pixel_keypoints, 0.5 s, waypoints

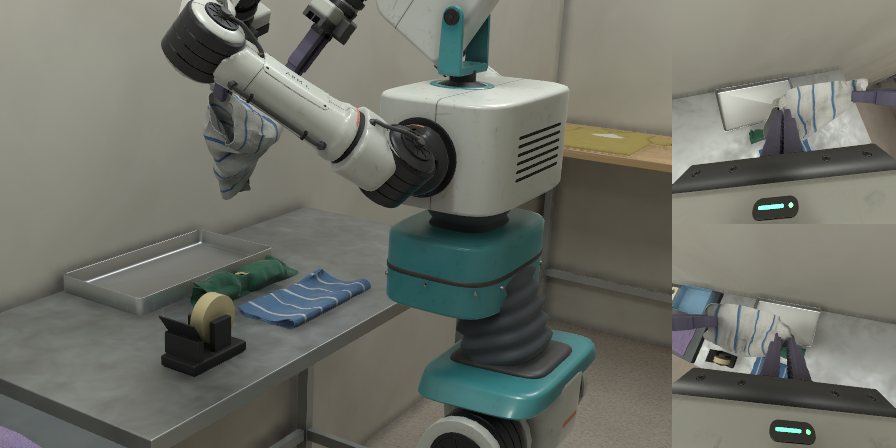R -95 -272 1798, -61 78 16, 35 8 93, 11. L -196 -231 1649, -20 62 76, 67 -48 56, 3. Base. Camera 1446, 3 -96 -28

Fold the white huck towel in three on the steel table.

R498157485452224489457230486 L404161482395235485387240486 B500500500
